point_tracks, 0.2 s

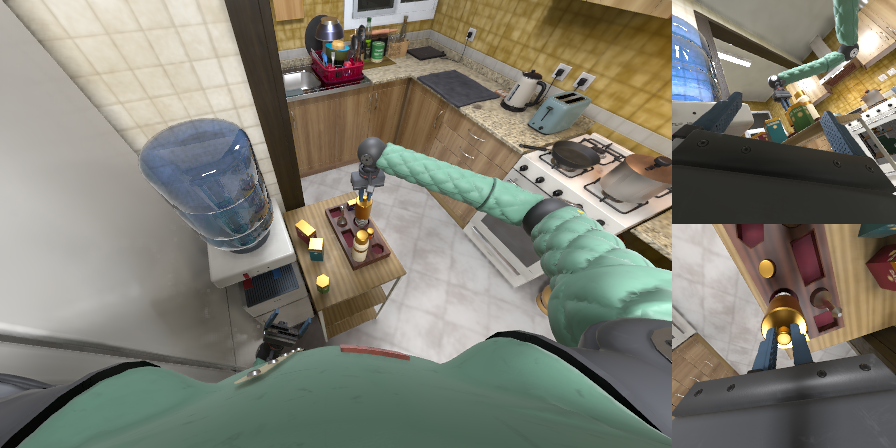R 111 -100 858, 0 58 82, -98 16 -11, 20. L -149 322 771, 51 -79 -33, 85 40 35, 110. Base. Head -4 54. Camera 831, 0 -58 -81
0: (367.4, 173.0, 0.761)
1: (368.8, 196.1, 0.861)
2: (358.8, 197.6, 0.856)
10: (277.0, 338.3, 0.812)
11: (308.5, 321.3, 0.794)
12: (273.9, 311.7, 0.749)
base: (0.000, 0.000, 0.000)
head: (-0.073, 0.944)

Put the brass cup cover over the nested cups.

0: (367.3, 173.4, 0.762)
1: (366.3, 196.8, 0.861)
2: (361.2, 197.5, 0.859)
10: (277.0, 338.3, 0.811)
11: (308.6, 321.3, 0.794)
12: (274.0, 311.7, 0.749)
head: (-0.071, 0.942)
